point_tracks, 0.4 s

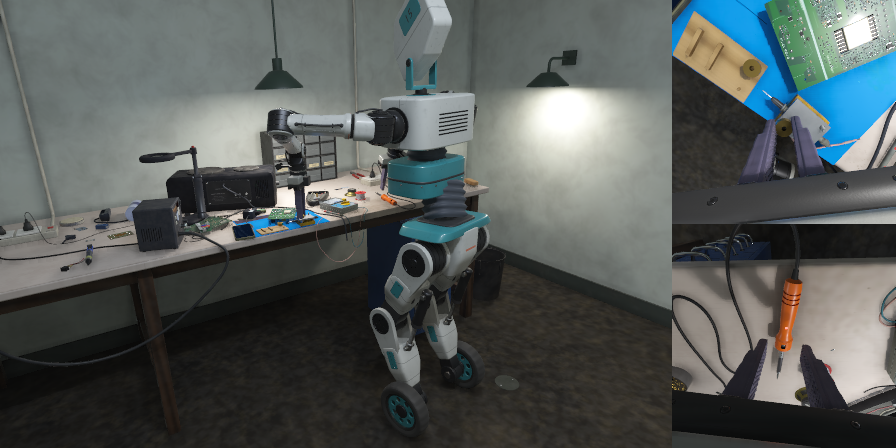R 242 -175 2070, -10 77 63, -94 15 -32, 46. L -141 -38 1795, 4 95 31, 26 -31 91, 21. Base. Camera 566, -4 -95 -31
0: (391.5, 163.3, 1.995)
1: (393.2, 184.5, 2.081)
2: (380.5, 186.2, 2.060)
10: (298.1, 184.6, 1.758)
11: (301.9, 212.1, 1.814)
12: (298.5, 215.1, 1.776)
base: (0.000, 0.000, 0.000)

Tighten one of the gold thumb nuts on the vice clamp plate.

0: (391.5, 163.3, 1.995)
1: (393.3, 184.5, 2.081)
2: (380.6, 186.2, 2.059)
10: (298.5, 184.6, 1.758)
11: (302.8, 213.2, 1.799)
12: (298.1, 214.0, 1.791)
